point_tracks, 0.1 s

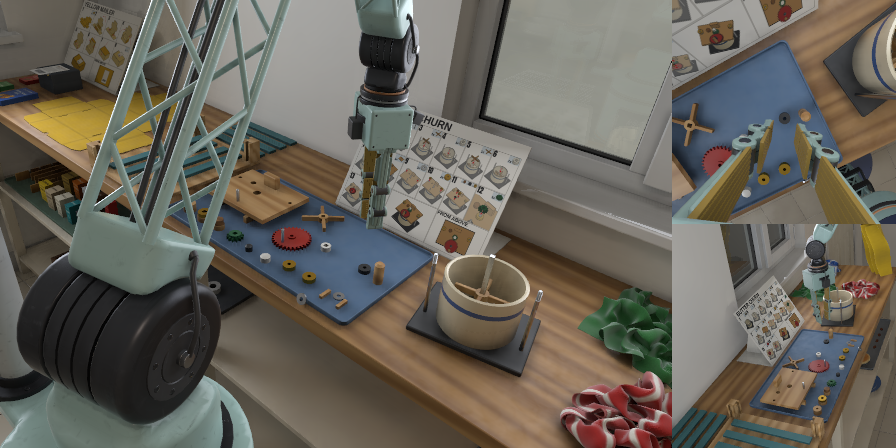R 74 -24 1113, -6 86 51, 24 51 -83, 36. Base. Camera 716, 7 -85 -53
0: (376.3, 158.4, 1.051)
1: (367.0, 205.0, 1.136)
2: (374.7, 218.1, 1.090)
base: (0.000, 0.000, 0.000)

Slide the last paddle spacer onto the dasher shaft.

0: (355.0, 161.3, 1.090)
1: (346.7, 205.5, 1.175)
2: (353.4, 218.6, 1.130)
